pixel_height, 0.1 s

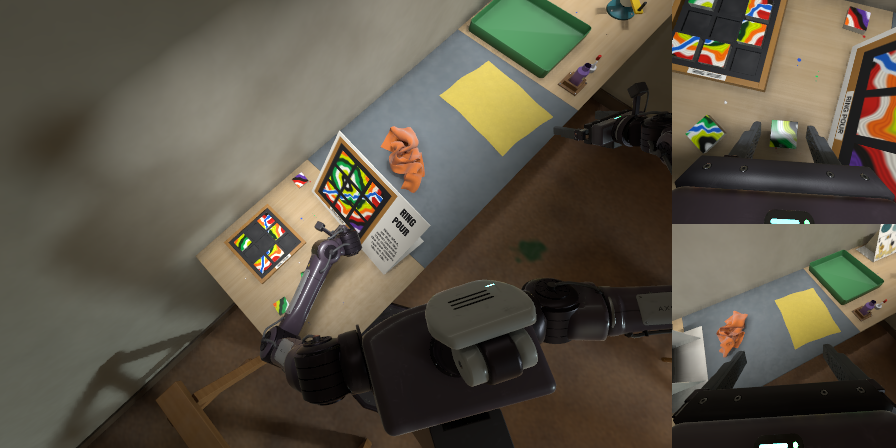R 590 810 536, -23 73 64, 94 -2 35, 110. L -85 1190 335, -36 89 27, 61 0 79, 64. Base. Camera 1251, -5 95 32, 100 5 0

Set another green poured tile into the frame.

R579122441500500500500 L327241057500500499500 B500500500
